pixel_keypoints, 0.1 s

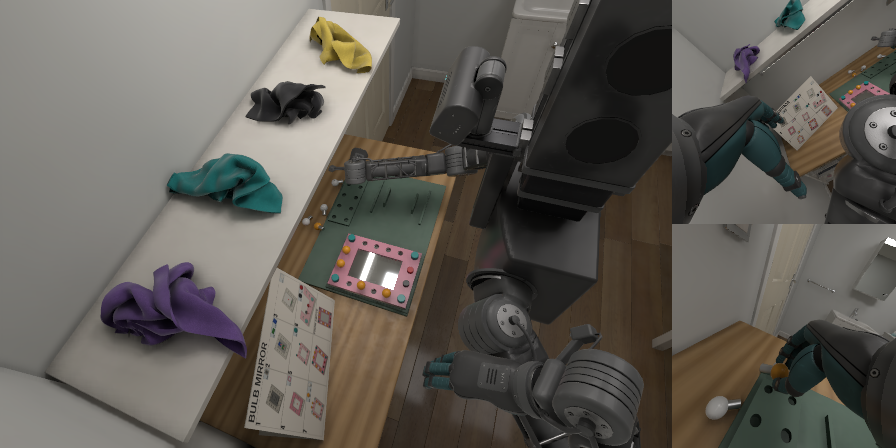R 69 -233 1526, -6 23 97, 28 -93 24, 21, tips 15 27 124, 24 64 125, 6 63 126, -10 41 57. L 214 252 617, 11 54 84, 93 25 -28, 96, tips 15 12 123, 21 -106 124, 4 -106 125, -13 -107 122. Base. Camera 1250, -11 -54 -84

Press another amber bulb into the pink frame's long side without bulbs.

R521411467520432472520422469t501515496i499495499m500493498r500501499 L647707500
